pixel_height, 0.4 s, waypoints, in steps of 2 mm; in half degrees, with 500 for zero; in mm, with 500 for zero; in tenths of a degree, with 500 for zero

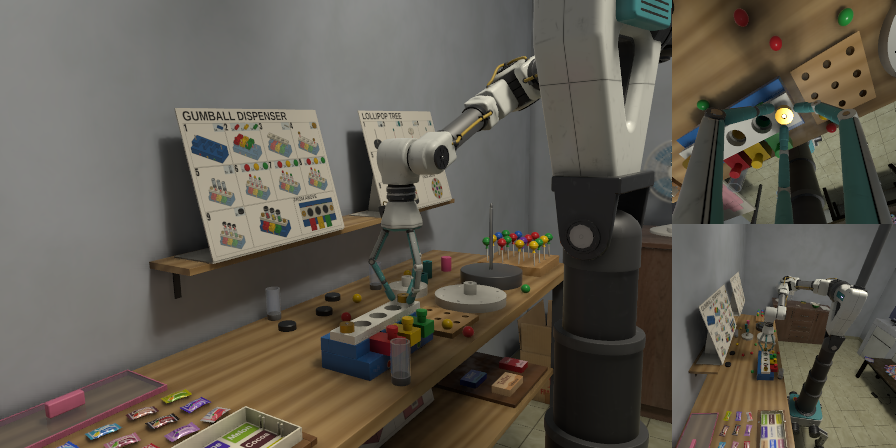R 130 344 1141, 1 100 0, 99 -1 -12, 35, tips 0 -23 199, 21 12 200, -21 12 200. Base. Camera 1235, -1 16 99, 100 4 0

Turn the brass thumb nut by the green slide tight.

R403294446500419500489t500506501i495497500m505497500 B500500500
